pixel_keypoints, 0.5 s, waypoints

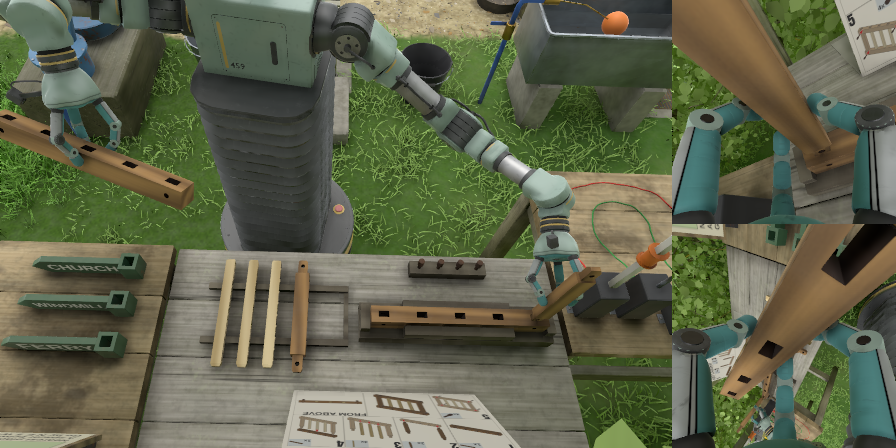R -458 -137 855, 9 86 50, 33 -50 80, 44, tips 0 -36 147, 23 14 145, -22 14 145. L 484 166 987, -5 98 -22, -100 -5 0, 38, tips 0 33 146, 19 -15 144, -20 -15 144. Base. Camera 1849, 3 -51 -86

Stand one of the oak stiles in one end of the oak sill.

R232293499248396506267382492t500517495i498489497m501488497 L714535511707615513727616513t500490497i498505498m504505498 B500500500
